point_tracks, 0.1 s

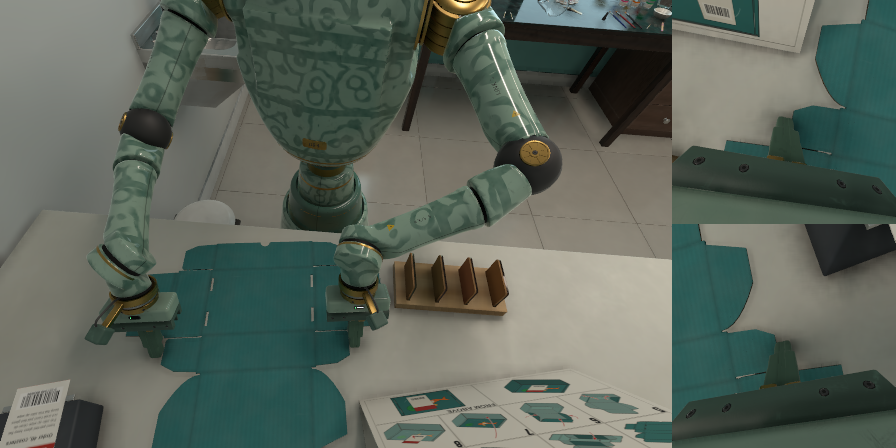R -337 235 633, -2 86 50, -100 2 -8, 0. L 36 226 660, -2 87 49, -100 2 -8, 0. Base. Camera 682, 5 -58 -82
0: (137.5, 300.5, 0.573)
1: (160.5, 348.2, 0.634)
2: (149.4, 348.7, 0.632)
10: (356.6, 291.1, 0.601)
11: (348.4, 338.8, 0.659)
12: (358.6, 338.3, 0.661)
base: (0.000, 0.000, 0.000)

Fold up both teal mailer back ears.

0: (139.3, 300.1, 0.571)
1: (162.3, 347.8, 0.632)
2: (151.2, 348.4, 0.630)
10: (354.7, 290.9, 0.598)
11: (346.2, 338.5, 0.656)
12: (356.4, 338.0, 0.658)
base: (0.000, 0.000, -0.001)
